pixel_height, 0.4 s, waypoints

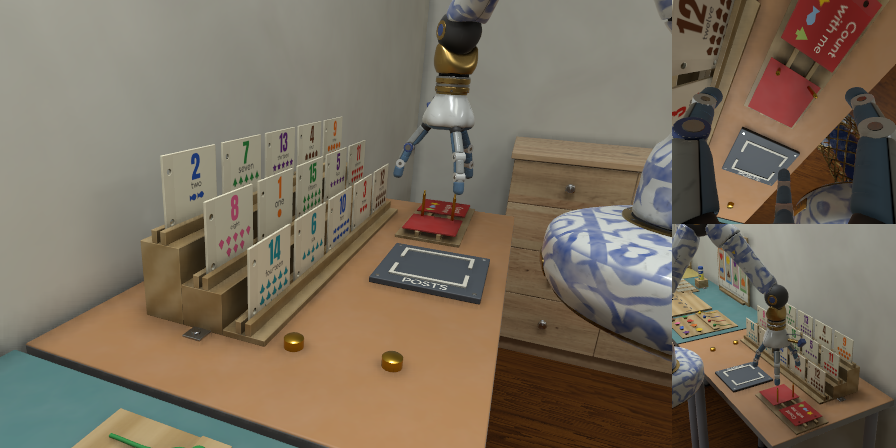R 206 187 873, 0 100 0, 93 0 -36, 142, tips 0 -82 147, 71 41 147, -71 41 147. Base. Camera 301, 1 31 95, 100 -5 0

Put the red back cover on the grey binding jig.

R437196074500500500496t500505500i496498500m504498500 B500500500
